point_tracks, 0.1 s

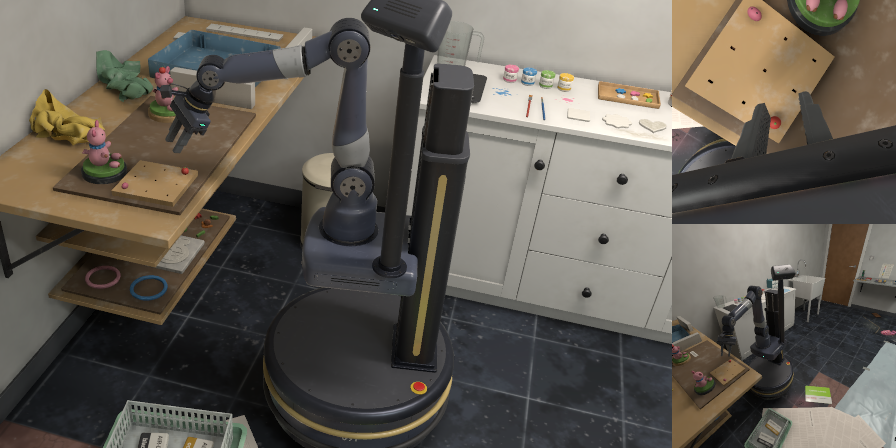R -413 -207 1956, -52 71 48, -53 -70 47, 33. Base. Camera 1095, 5 -82 -57
0: (193.5, 105.1, 1.898)
1: (177.9, 148.8, 1.943)
2: (168.9, 135.2, 1.968)
base: (0.000, 0.000, 0.000)

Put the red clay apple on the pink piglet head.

0: (200.0, 105.1, 1.910)
1: (183.0, 149.1, 1.947)
2: (176.4, 136.6, 1.979)
